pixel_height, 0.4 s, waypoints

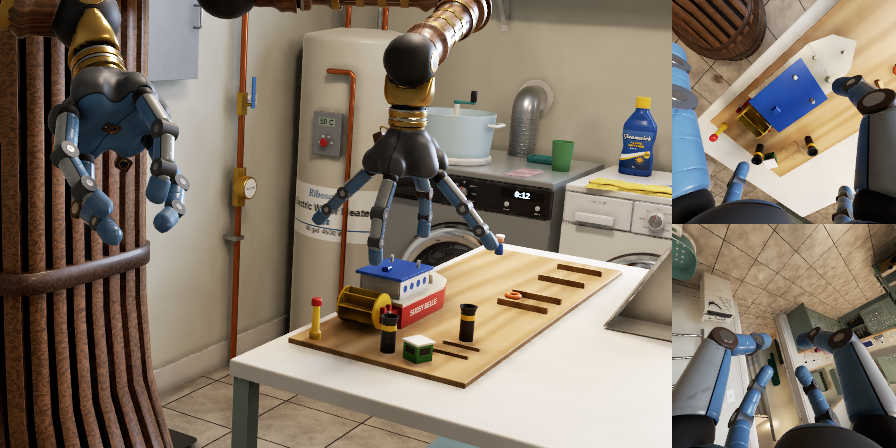R -201 219 1010, 34 67 -66, 65 -68 -35, 56, tips 0 -38 179, 38 0 179, 0 38 179, -38 0 179. L 123 355 1517, 2 100 1, 44 -2 90, 177, tips 0 98 179, 146 0 158, 0 -99 179, -146 0 158. Base. Camera 498, 1 22 98, 100 -6 0

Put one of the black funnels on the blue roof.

R132208279500500500499i500500500m500500500r500500500 L447262123498453501477t500491500i500500500m500517500r501500501 B500500500
